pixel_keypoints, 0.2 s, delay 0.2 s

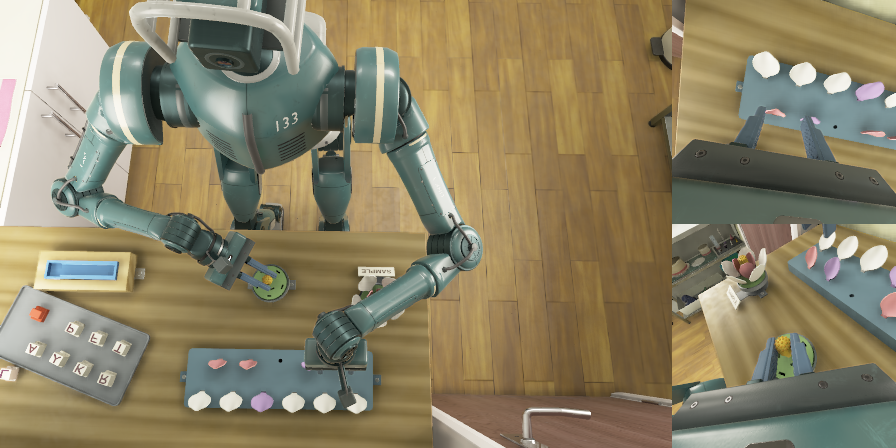R -148 121 1014, 73 49 48, -44 87 -22, 19. L -1 287 938, -1 52 86, -100 -1 0, 50. Base. Camera 1087, 0 -26 -97

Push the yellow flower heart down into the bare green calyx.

R385545511435573510428593511 L499687500
